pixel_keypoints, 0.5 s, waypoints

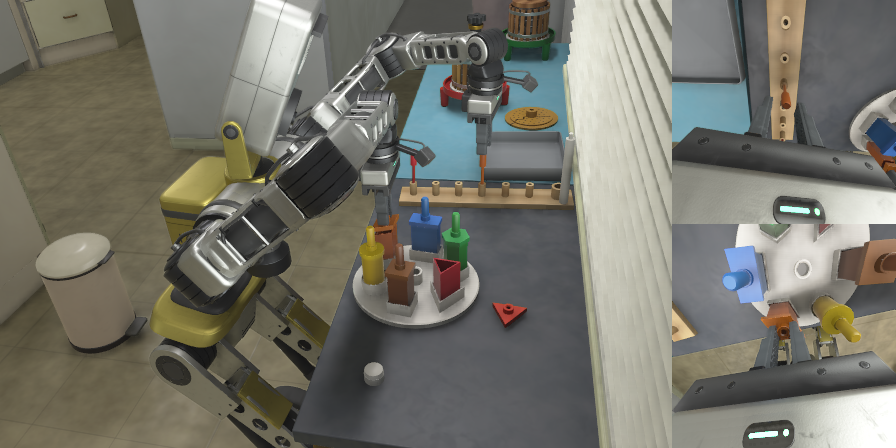R 89 -17 1170, 10 83 54, -26 55 -80, 17. L 310 -167 1335, 10 83 55, -39 54 -74, 32. Base. Camera 765, -10 -83 -55

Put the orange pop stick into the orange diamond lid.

R544413509550492506546504511 L647320512644403518647393505 B499500500
